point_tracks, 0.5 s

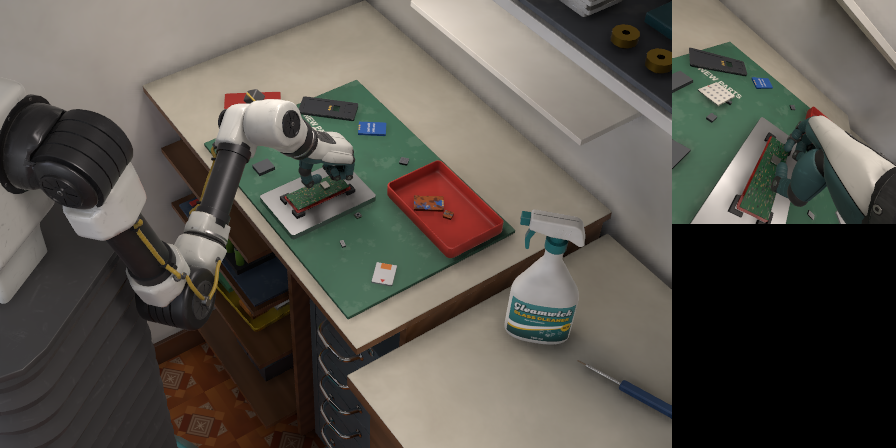R -17 -76 1759, 1 68 73, 84 -40 37, 9, tips 18 30 106, 18 64 107, 6 43 74, -10 40 66, -22 39 60. Base. Camera 2172, -1 -68 -73
0: (324.6, 128.6, 1.672)
1: (318.8, 182.9, 1.754)
2: (332.4, 176.6, 1.764)
3: (0.018, 0.030, 0.106)
4: (0.018, 0.064, 0.107)
5: (0.006, 0.043, 0.074)
6: (-0.010, 0.040, 0.066)
7: (-0.022, 0.039, 0.060)
base: (0.000, 0.000, 0.000)

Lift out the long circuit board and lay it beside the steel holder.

0: (325.1, 131.9, 1.679)
1: (319.3, 185.8, 1.761)
2: (332.9, 179.6, 1.772)
3: (0.018, 0.030, 0.107)
4: (0.017, 0.064, 0.108)
5: (0.006, 0.043, 0.075)
7: (-0.021, 0.039, 0.060)
